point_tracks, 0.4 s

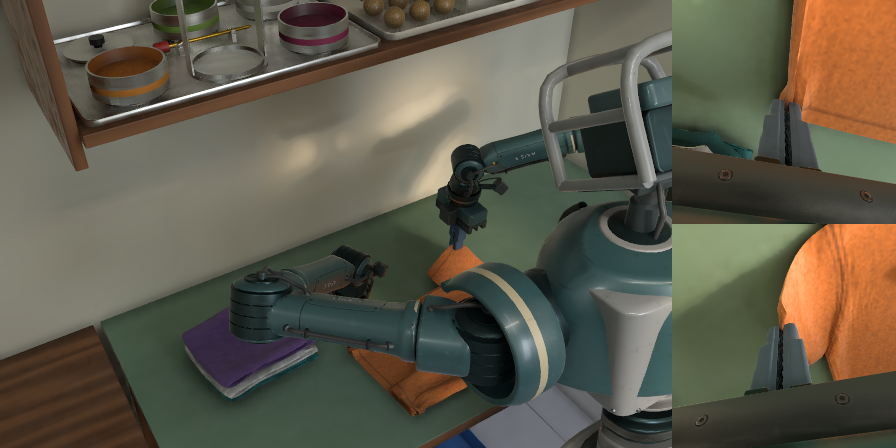R 259 40 1604, 0 76 65, 52 56 -65, 2. L 32 225 1453, 3 72 69, 57 55 -61, 2. Base. Camera 1075, -4 -80 -59
0: (461.7, 197.9, 1.526)
1: (452.1, 238.6, 1.611)
2: (458.5, 244.4, 1.597)
10: (350.1, 297.9, 1.370)
11: (354.7, 342.0, 1.446)
12: (348.0, 334.6, 1.460)
base: (0.000, 0.000, 0.000)

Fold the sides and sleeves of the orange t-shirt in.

0: (478.6, 198.9, 1.474)
1: (465.6, 238.3, 1.564)
2: (471.6, 244.3, 1.552)
10: (354.5, 302.7, 1.349)
11: (357.8, 343.0, 1.433)
12: (350.6, 334.6, 1.446)
